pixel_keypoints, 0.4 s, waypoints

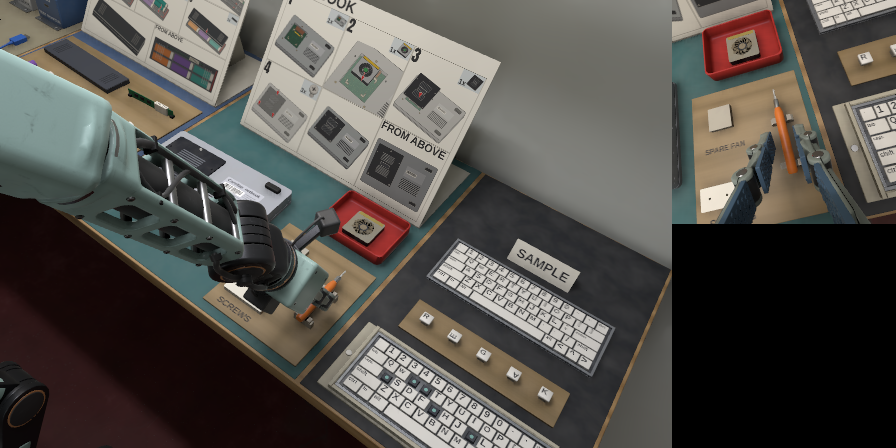R -32 99 843, 23 29 93, 79 49 -35, 26. Base. Camera 739, 9 -68 -73

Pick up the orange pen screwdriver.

R452588520469603514485619521 B500500500
